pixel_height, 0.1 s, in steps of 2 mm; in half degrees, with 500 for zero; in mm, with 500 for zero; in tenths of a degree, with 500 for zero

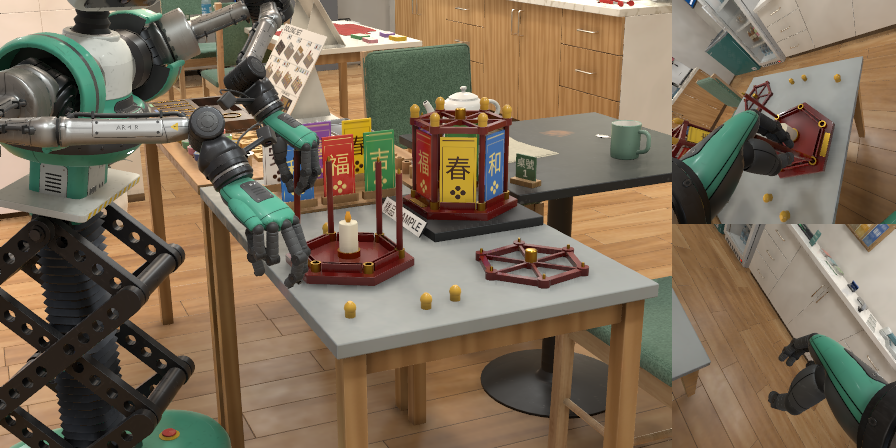R -99 483 1242, 1 100 -1, 77 -2 -64, 50, tips 15 14 124, 24 79 125, 6 80 125, -10 40 66, -22 39 59. L -89 484 1676, -1 100 -1, -91 -1 41, 3, tips 15 -38 125, 24 -57 125, 6 -56 126, -10 -43 56, -22 -41 51. Base. Camera 1398, -1 32 95, 100 3 0

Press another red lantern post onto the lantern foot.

R275271457500500500501t500499500i500500500m500501500r500500500l500500500 L295190452500500500497t500490497i499504499m500504498r500500500l500500500 B500500500
